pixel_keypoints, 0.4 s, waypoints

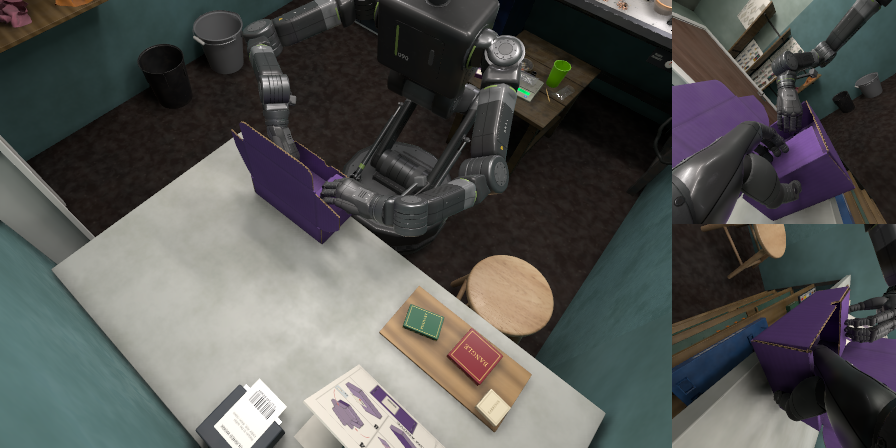R -171 -133 1143, -54 72 44, 78 62 -6, 3, tips 15 38 123, 21 58 124, 4 55 123, -11 51 119, -27 57 109. L 10 -54 1038, -39 23 89, 72 67 14, 45, tips 17 -17 124, 21 -76 125, 4 -78 125, -13 -76 122, -28 -78 109. Base. Camera 1804, 2 -50 -86

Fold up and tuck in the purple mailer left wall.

R458374505435424506438430506t498536480i499479490m500496499r500497498l500500500 L514439522514484512497464529t498495500i500504500m500505500r500506500l500505500 B500500500
